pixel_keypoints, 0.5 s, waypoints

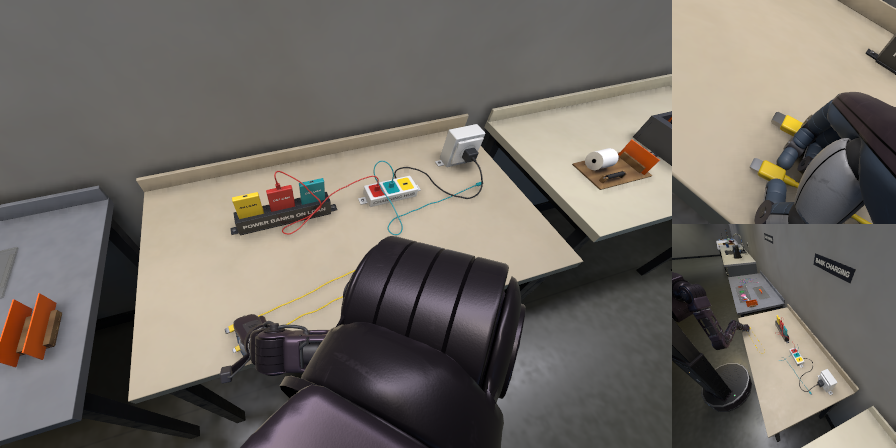R -206 266 703, -28 68 68, -45 -71 53, 5, tips 15 23 90, 16 46 92, 5 36 62, -8 34 56, -18 33 50. Base. Head -61 53. Camera 717, 0 -60 -80

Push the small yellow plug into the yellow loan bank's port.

R412642502409687505405675500t503527485i506478480m500500496r500500497l502500497 B500500500 E501500
